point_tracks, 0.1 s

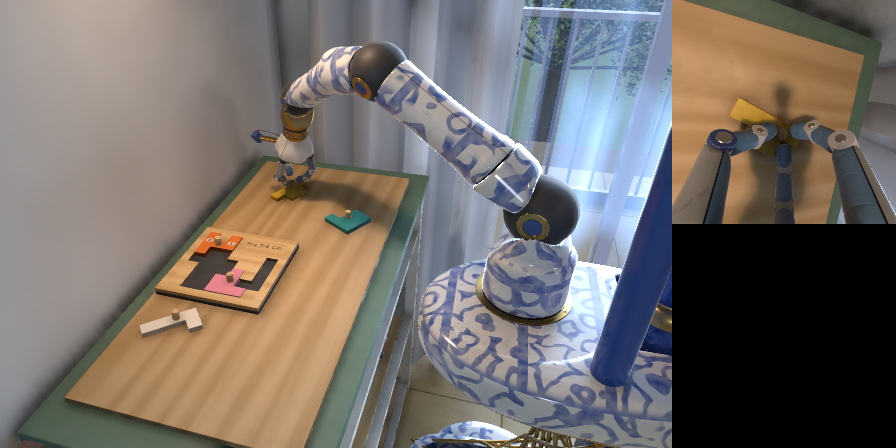R -109 -117 1393, -11 60 79, 62 -58 53, 20, tips 0 -18 146, 15 9 146, -16 9 145. Base. Camera 729, -2 -83 -56
0: (293.8, 141.4, 1.298)
1: (285.7, 180.3, 1.383)
2: (296.5, 171.7, 1.404)
3: (0.000, -0.018, 0.146)
4: (0.015, 0.009, 0.146)
5: (-0.016, 0.009, 0.145)
base: (0.000, 0.000, 0.000)

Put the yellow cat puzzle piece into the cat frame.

0: (294.0, 145.4, 1.304)
1: (286.8, 183.2, 1.390)
2: (295.9, 175.9, 1.408)
3: (0.000, -0.015, 0.145)
4: (0.012, 0.007, 0.145)
5: (-0.013, 0.007, 0.144)
